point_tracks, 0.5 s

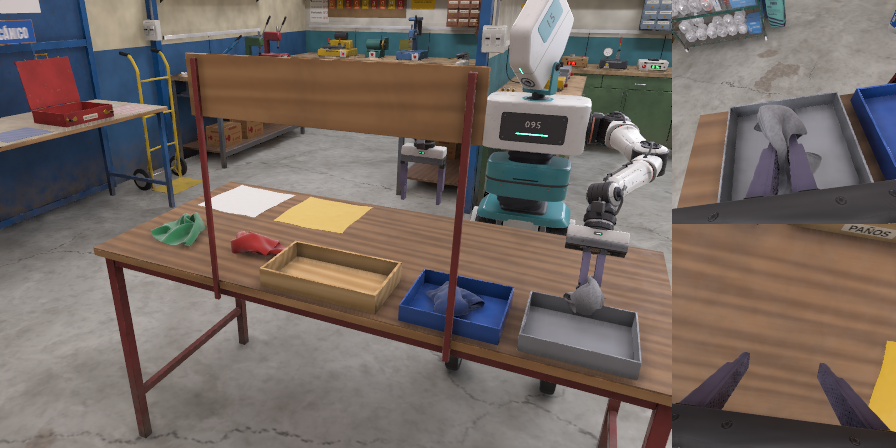R 267 -82 1658, 0 92 39, -90 -17 39, 102. L 569 171 1196, -28 93 -25, -91 -16 39, 13. Base. Camera 1523, 0 -92 -39
0: (422.3, 159.9, 1.611)
1: (438.8, 199.7, 1.634)
2: (401.4, 194.0, 1.682)
10: (594.0, 248.5, 1.226)
11: (578.1, 296.7, 1.202)
12: (593.9, 299.9, 1.189)
base: (0.000, 0.000, 0.000)

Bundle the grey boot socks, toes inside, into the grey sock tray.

0: (422.3, 159.8, 1.611)
1: (438.9, 199.7, 1.634)
2: (401.4, 194.0, 1.682)
10: (593.3, 251.7, 1.227)
11: (578.4, 300.0, 1.202)
12: (592.3, 302.8, 1.191)
